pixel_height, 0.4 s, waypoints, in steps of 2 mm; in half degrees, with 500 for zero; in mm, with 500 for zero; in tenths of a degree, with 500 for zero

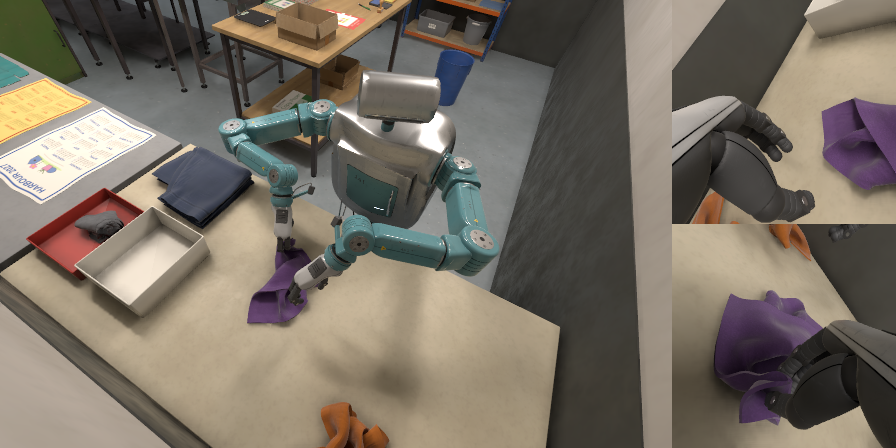R -97 836 564, 0 100 0, -4 0 -100, 3, tips 17 40 122, 21 58 124, 4 59 124. L -12 731 353, 0 100 0, 87 0 50, 46, tips 15 -17 124, 21 -77 125, 4 -77 125. Base. Camera 1684, 6 79 61, 100 -7 0

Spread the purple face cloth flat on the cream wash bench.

R287244424500500500497t501512495i499491497m500496498 L309290476500500500499t500499500i500501500m500499500 B500498494
